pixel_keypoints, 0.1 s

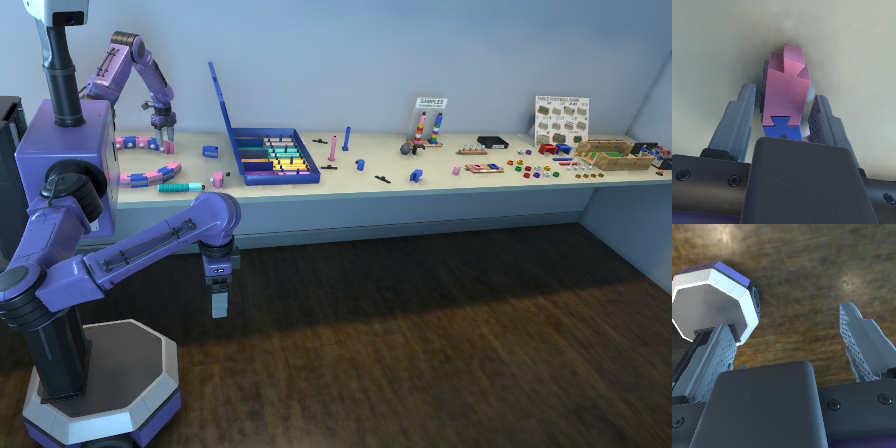R -255 150 942, -14 82 56, 32 57 -75, 94. L -742 -364 1918, -14 81 56, -49 43 -75, 49. Base. Camera 937, 14 -82 -56

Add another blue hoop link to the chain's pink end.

R380537500 L330328480326372480337364482 B500500500
